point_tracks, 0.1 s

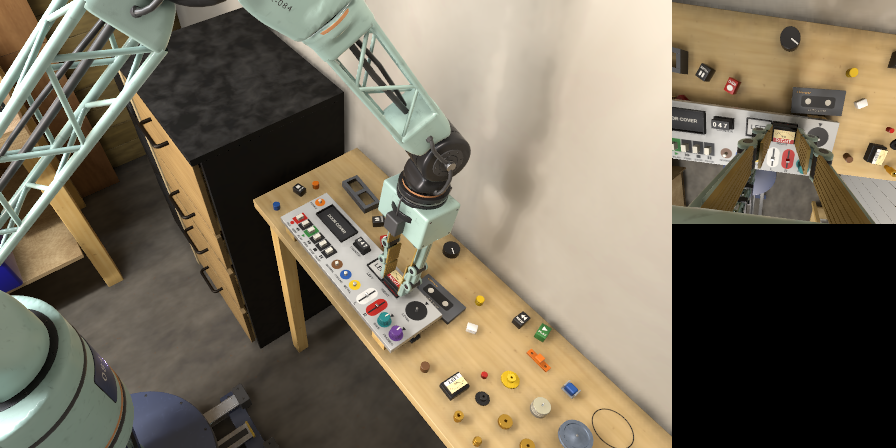R 129 107 1035, -8 68 73, 57 63 -53, 44. Base. Camera 947, -2 -63 -78
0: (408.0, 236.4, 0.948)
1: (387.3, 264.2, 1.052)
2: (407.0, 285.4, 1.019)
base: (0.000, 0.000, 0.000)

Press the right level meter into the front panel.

0: (407.5, 237.7, 0.951)
1: (388.2, 266.5, 1.053)
2: (405.4, 285.1, 1.024)
